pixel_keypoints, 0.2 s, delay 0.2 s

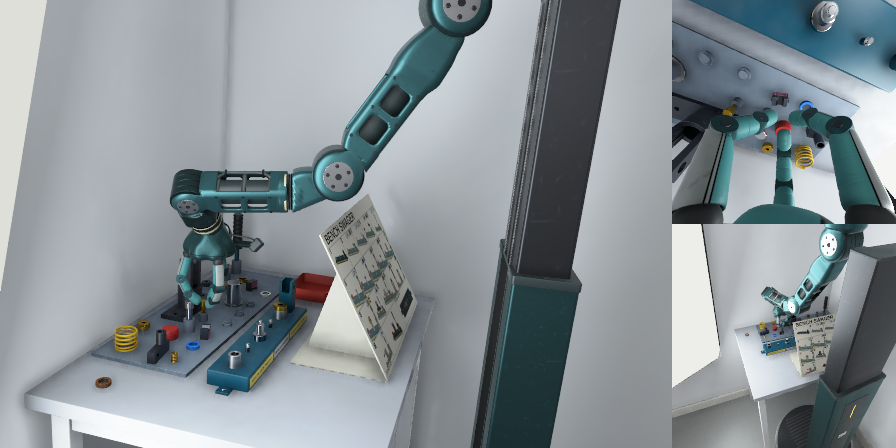R -258 148 1215, -12 95 28, -39 21 -89, 17, tips 0 -18 151, 14 8 150, -15 8 150. Base. Camera 563, 8 -97 -25

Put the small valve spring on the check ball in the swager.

R352548438348633438345647429t500498501i504502502m497502502 B500500500
